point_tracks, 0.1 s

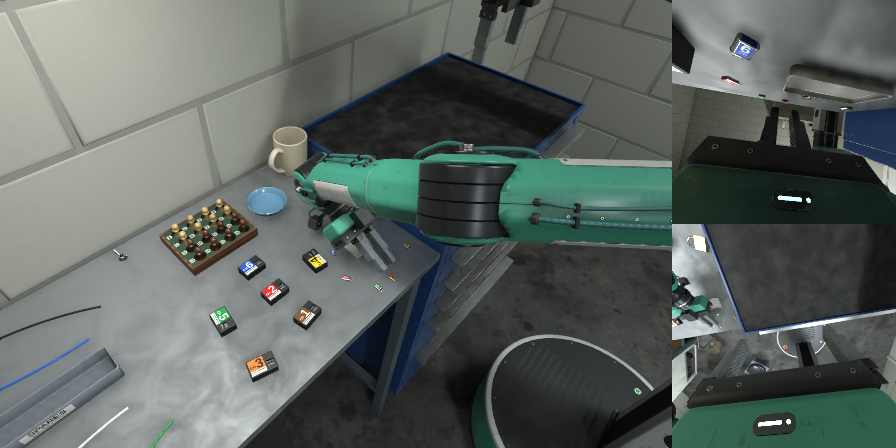R 290 -323 741, -2 69 72, 70 -50 51, 110. L 93 72 786, 62 79 1, 67 -53 53, 16. Camera 1545, 3 -69 -72
0: (518.2, -31.3, 0.654)
1: (476.4, 55.1, 0.708)
2: (512.4, 34.6, 0.774)
10: (344.6, 211.5, 0.785)
11: (388.9, 255.4, 0.796)
12: (377.4, 266.3, 0.776)

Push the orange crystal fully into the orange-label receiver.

0: (518.4, -31.4, 0.654)
1: (476.5, 55.0, 0.707)
2: (512.5, 34.6, 0.773)
10: (350.2, 217.5, 0.788)
11: (393.9, 261.7, 0.797)
12: (382.3, 272.6, 0.778)
